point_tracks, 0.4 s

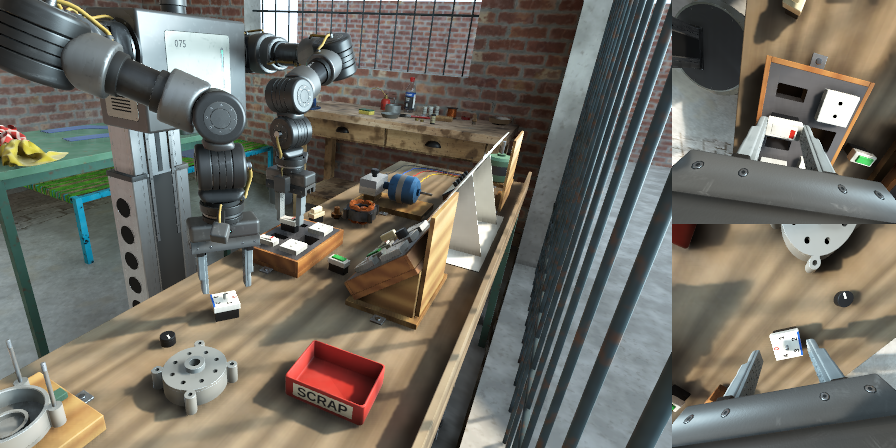R -192 102 718, -6 92 39, -90 12 -41, 62. L -112 -16 999, -6 92 39, 88 23 -42, 45. Base. Camera 457, 6 -92 -39
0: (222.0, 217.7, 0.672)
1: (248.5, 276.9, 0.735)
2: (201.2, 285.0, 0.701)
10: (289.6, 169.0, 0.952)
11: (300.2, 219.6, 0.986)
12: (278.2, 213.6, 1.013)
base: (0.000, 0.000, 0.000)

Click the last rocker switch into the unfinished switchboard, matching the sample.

0: (222.0, 217.6, 0.672)
1: (248.4, 276.8, 0.735)
2: (201.2, 284.9, 0.702)
10: (289.5, 173.7, 0.956)
11: (297.8, 223.3, 0.992)
12: (280.3, 218.5, 1.014)
